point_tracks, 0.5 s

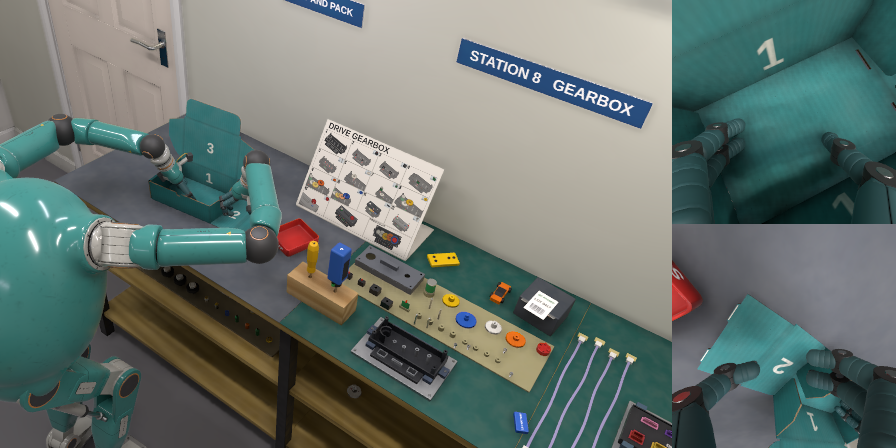R -294 -34 1875, -32 58 75, -92 -1 -38, 45, tips 0 -33 132, 12 29 131, -12 29 131. L -486 -105 2001, 24 53 81, 55 61 -57, 84, tips 0 51 145, 12 -50 147, -12 -51 146. Base. Camera 1273, 9 -76 -64
0: (247.2, 187.4, 1.785)
1: (249.4, 211.9, 1.887)
2: (228.6, 211.6, 1.863)
3: (0.000, -0.033, 0.132)
4: (0.012, 0.029, 0.131)
5: (-0.012, 0.029, 0.131)
10: (169.5, 168.8, 1.904)
11: (193.2, 200.3, 1.971)
12: (180.0, 182.0, 2.030)
13: (0.000, 0.051, 0.145)
14: (0.012, -0.050, 0.147)
15: (-0.012, -0.051, 0.146)
base: (0.000, 0.000, 0.000)

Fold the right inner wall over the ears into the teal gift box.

0: (245.1, 192.6, 1.792)
1: (249.3, 213.9, 1.900)
2: (234.9, 224.9, 1.861)
3: (0.000, -0.031, 0.129)
4: (0.012, 0.030, 0.131)
5: (-0.012, 0.030, 0.131)
10: (170.0, 171.1, 1.910)
11: (193.3, 202.7, 1.978)
12: (179.9, 184.0, 2.037)
13: (0.000, 0.052, 0.145)
15: (-0.012, -0.049, 0.147)
